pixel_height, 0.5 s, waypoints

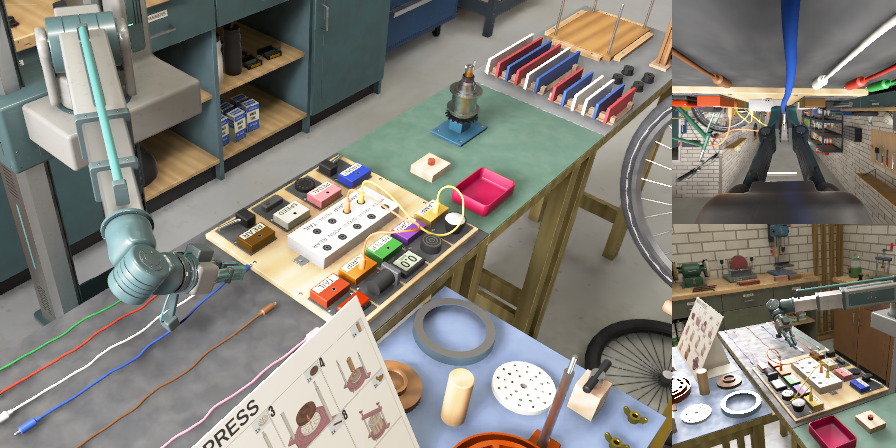R -140 907 966, 55 54 64, -78 4 63, 5. Camera 960, 3 63 77, 100 -5 0

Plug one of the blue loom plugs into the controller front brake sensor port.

R287184187441470512495
